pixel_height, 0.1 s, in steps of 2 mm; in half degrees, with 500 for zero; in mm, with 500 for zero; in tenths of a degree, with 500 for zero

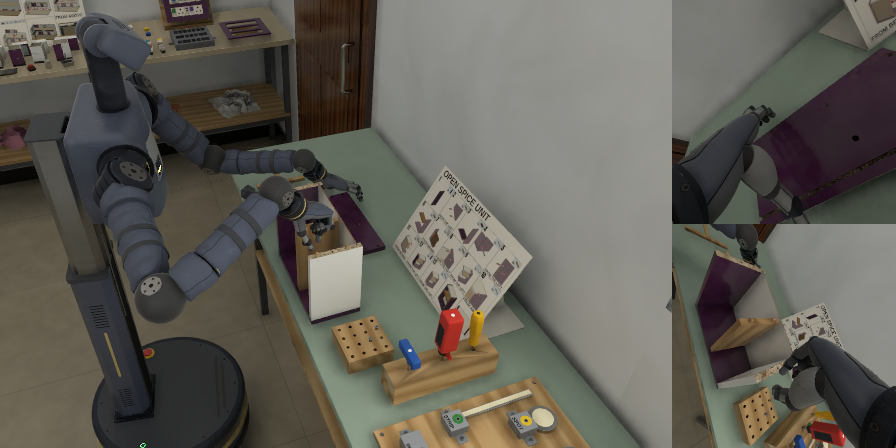R -44 935 1098, 16 98 -10, 52 0 85, 8, tips 15 30 124, 15 63 125, 6 43 74, -10 40 66, -22 39 60. L 12 1203 1583, 0 100 0, -93 0 -37, 96, tips 15 37 107, 21 -130 107, 4 -130 108, -13 -131 105, -31 -125 84. Base. Camera 2086, 0 63 78, 100 -1 0

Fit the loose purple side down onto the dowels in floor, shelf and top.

R313240575i500500500m500500500r500500500l500500500 L336210434t500500500i500500500m501500500r500500500l500500500 B500500500
